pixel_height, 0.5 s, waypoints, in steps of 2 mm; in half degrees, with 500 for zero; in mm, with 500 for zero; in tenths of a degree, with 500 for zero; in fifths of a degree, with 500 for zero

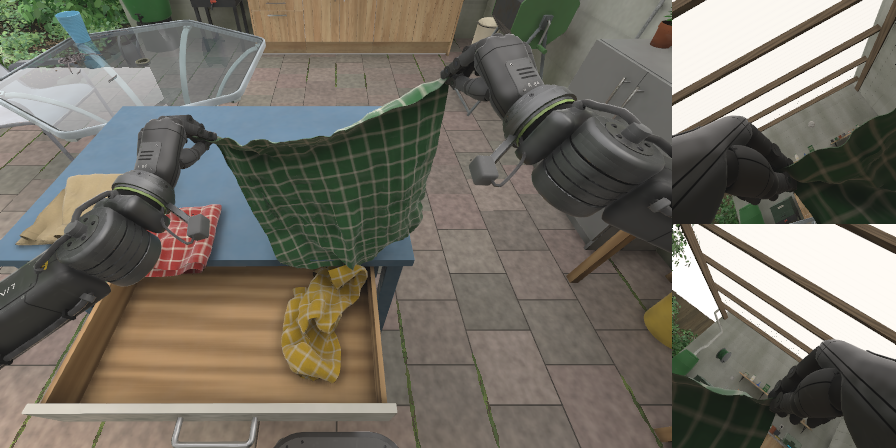R 151 172 395, -29 48 83, -17 -88 45, 0, tips 12 39 105, 18 44 106, 4 38 105, -10 39 103, -23 40 92. L -191 255 380, 26 45 85, 7 87 -48, 0, tips 10 -37 105, 19 -41 105, 3 -43 107, -10 -38 102, -23 -40 92. Base. Head 0 50. Camera 1364, 0 77 64, 100 0 0

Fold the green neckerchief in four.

R475079595501502501500t502517493i498488495m500496498r500500500l500500500 L204093586504511519500t504484493i498510495m500506497r500499500l500499500 E499500
